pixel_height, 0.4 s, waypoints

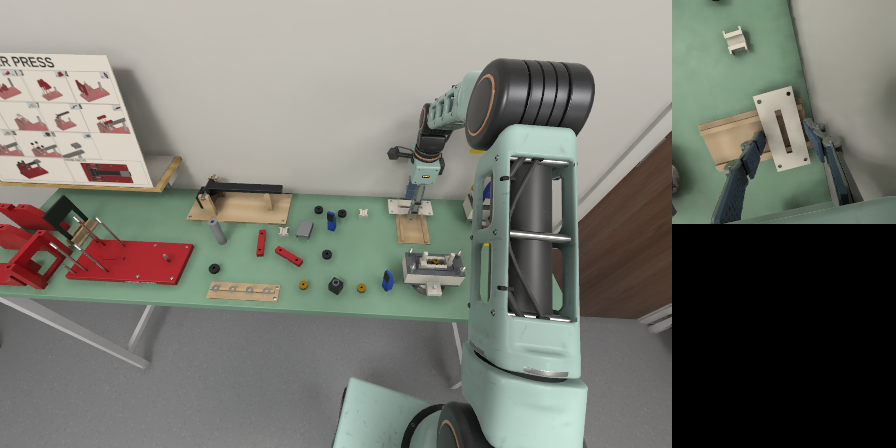R 226 622 597, 0 100 4, 6 -4 100, 65. Base. Camera 653, 0 77 64, 100 0 0

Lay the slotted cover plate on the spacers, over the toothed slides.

R410203029500501500500 B501500500
